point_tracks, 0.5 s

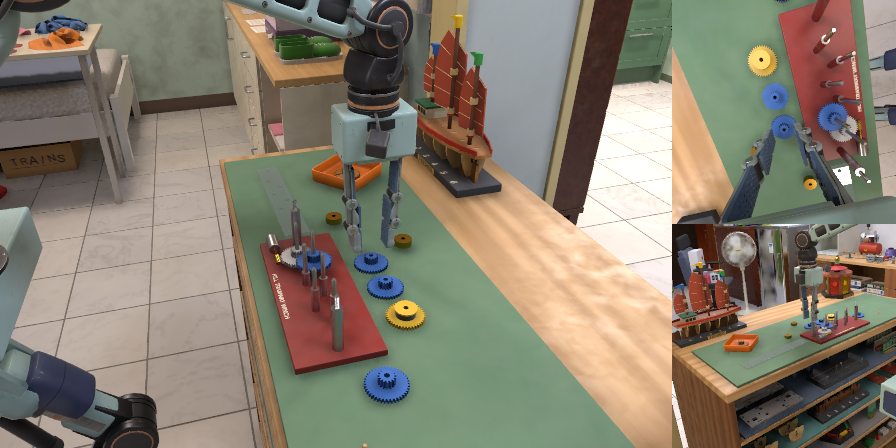R 50 13 763, 2 86 51, -96 15 -22, 34. Base. Camera 465, -2 -86 -51
0: (371.8, 152.6, 0.702)
1: (389.0, 229.0, 0.769)
2: (352.1, 235.1, 0.757)
base: (0.000, 0.000, 0.000)

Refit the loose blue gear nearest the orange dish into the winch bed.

0: (370.8, 168.9, 0.714)
1: (388.0, 242.8, 0.781)
2: (351.7, 249.0, 0.769)
